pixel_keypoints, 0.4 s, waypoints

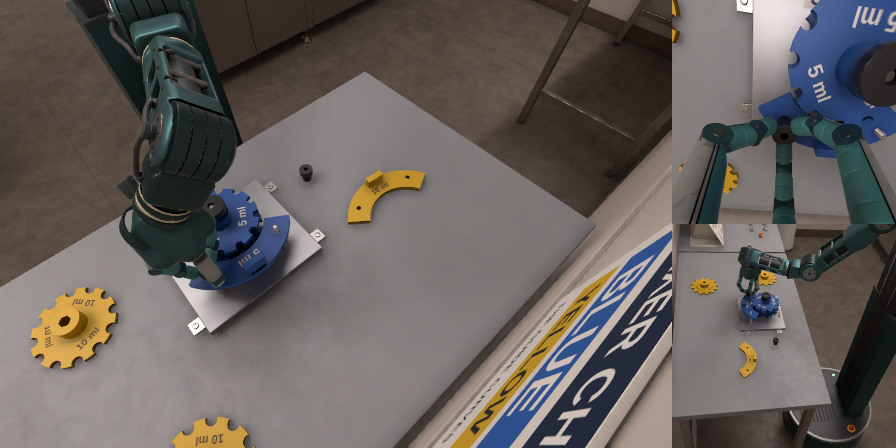R -194 66 530, 4 53 85, 95 -28 13, 18, tips 0 -17 151, 15 9 151, -16 9 151. Base. Camera 575, -3 -53 -85

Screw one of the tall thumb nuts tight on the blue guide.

R334502495355563505382566489t500498500i501500500m499501500 B500500500
